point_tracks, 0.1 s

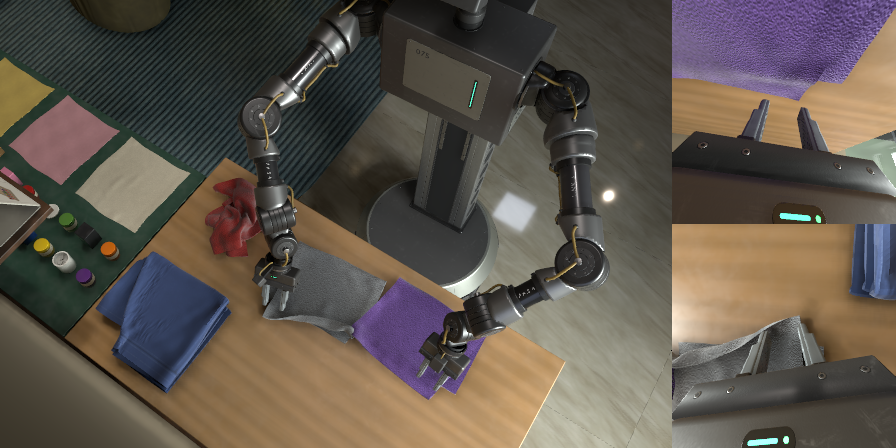R -165 210 1722, -14 82 56, -95 -28 17, 39. L 234 389 1620, -30 73 61, 76 57 -31, 41. Base. Camera 2482, -3 -45 -89
0: (277.0, 266.7, 1.655)
1: (283.3, 304.9, 1.717)
2: (262.9, 298.4, 1.727)
10: (447.6, 348.4, 1.547)
11: (438.0, 385.7, 1.610)
12: (418.6, 370.1, 1.629)
base: (0.000, 0.000, 0.000)

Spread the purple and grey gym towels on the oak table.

0: (276.1, 271.1, 1.661)
1: (282.8, 308.8, 1.724)
2: (262.5, 302.5, 1.734)
10: (444.2, 353.0, 1.552)
11: (435.5, 389.6, 1.617)
12: (415.9, 374.3, 1.636)
